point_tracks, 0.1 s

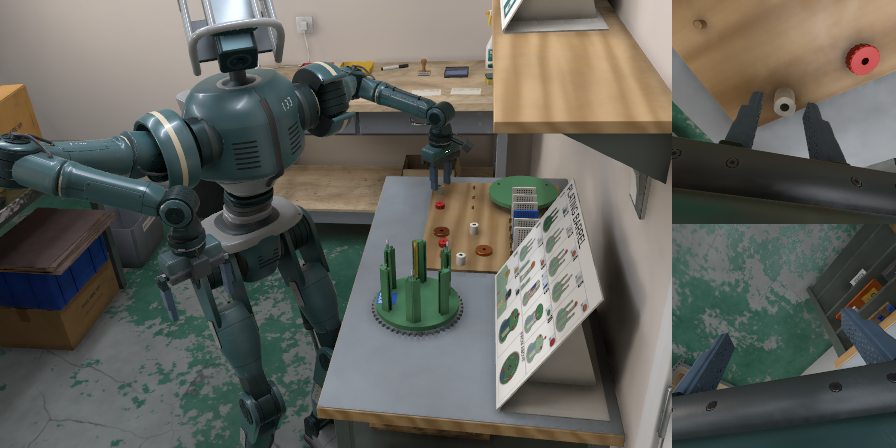R -261 148 1256, 8 86 50, 78 -37 50, 110. L 303 -120 1875, 8 86 50, -78 37 -51, 42. Base. Camera 905, -8 -86 -50
0: (188.2, 247.2, 1.196)
1: (169.9, 314.1, 1.224)
2: (229.4, 285.4, 1.289)
10: (439.9, 143.5, 1.815)
11: (432.2, 185.3, 1.859)
12: (447.1, 178.2, 1.891)
base: (0.000, 0.000, 0.000)

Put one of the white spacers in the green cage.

0: (188.3, 247.3, 1.196)
1: (170.0, 314.1, 1.223)
2: (229.5, 285.5, 1.289)
10: (439.8, 147.4, 1.821)
11: (432.2, 189.0, 1.866)
12: (447.1, 181.8, 1.897)
